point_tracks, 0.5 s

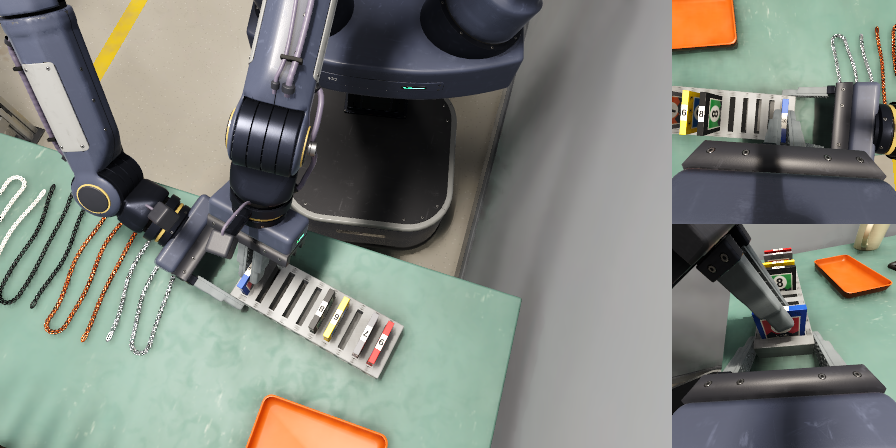R -119 73 699, 78 56 28, -49 82 -29, 77. L -112 62 655, -20 66 72, -87 -45 17, 7. Camera 1501, -1 -34 -94
0: (177.2, 227.1, 0.666)
1: (268.9, 245.7, 0.713)
2: (232.0, 304.2, 0.685)
10: (258.8, 207.3, 0.569)
11: (242.1, 264.7, 0.657)
12: (259.2, 274.1, 0.653)

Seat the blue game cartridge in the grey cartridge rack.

0: (177.3, 226.9, 0.667)
1: (267.2, 248.4, 0.712)
2: (234.0, 300.8, 0.687)
10: (259.7, 208.5, 0.573)
11: (238.2, 262.9, 0.663)
12: (264.6, 277.5, 0.656)
